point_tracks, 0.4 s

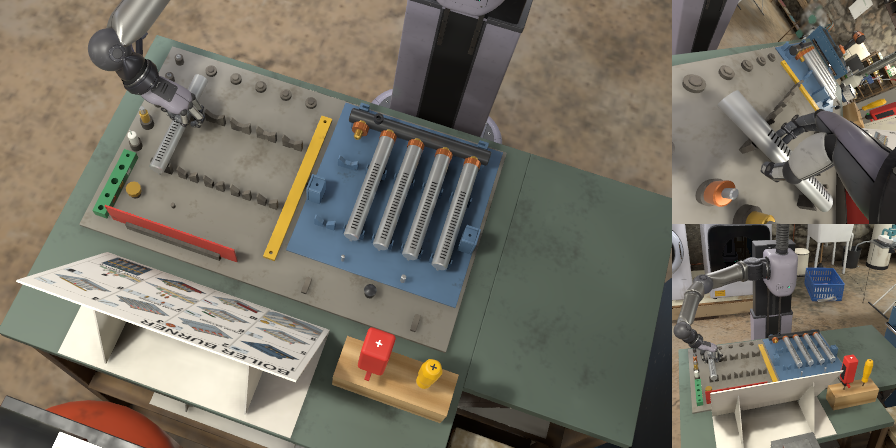R -285 -202 1486, -3 39 92, 94 32 -11, 37, tips 12 14 104, 20 64 105, 5 64 105, -8 34 55. Base. Camera 1344, 3 -39 -92
0: (171.0, 78.7, 1.375)
1: (167.4, 110.0, 1.489)
2: (195.8, 119.3, 1.483)
3: (0.012, 0.014, 0.104)
4: (0.020, 0.064, 0.105)
5: (0.005, 0.064, 0.105)
6: (-0.008, 0.034, 0.055)
base: (0.000, 0.000, 0.000)

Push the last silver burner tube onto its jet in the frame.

0: (171.1, 78.8, 1.375)
1: (169.9, 110.9, 1.488)
2: (193.4, 118.6, 1.483)
3: (0.013, 0.019, 0.104)
4: (0.020, 0.059, 0.105)
5: (0.005, 0.059, 0.105)
6: (-0.008, 0.034, 0.054)
